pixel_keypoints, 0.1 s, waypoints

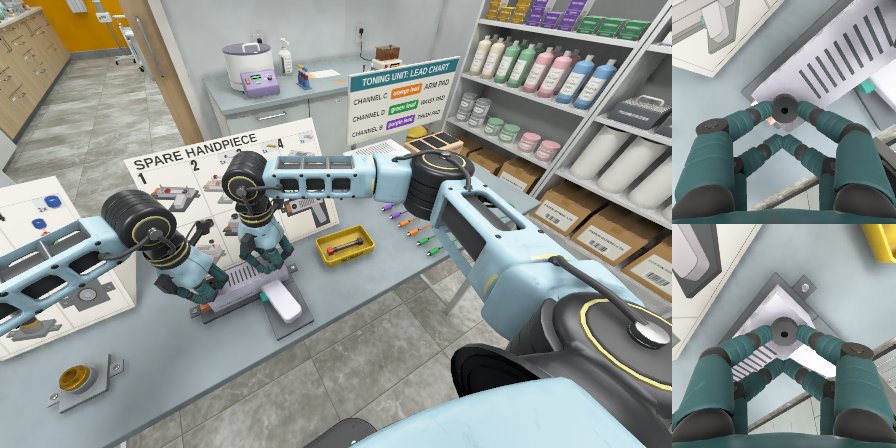R -150 87 555, -2 74 67, 96 21 -20, 18, tips 18 -17 131, 19 18 130, -19 5 127, -19 -6 127. L -266 138 509, 1 65 76, 98 13 -13, 18, tips 19 18 130, 19 -17 130, -19 -7 127, -19 4 127. Base. Camera 536, 0 -70 -72

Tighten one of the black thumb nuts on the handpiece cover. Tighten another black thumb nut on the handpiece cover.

R422493508427547514431558503t500517493i500478490m500488494r500512494 L331547509368601499364590514t499485495i500522490m500513494r500488493 B500500500
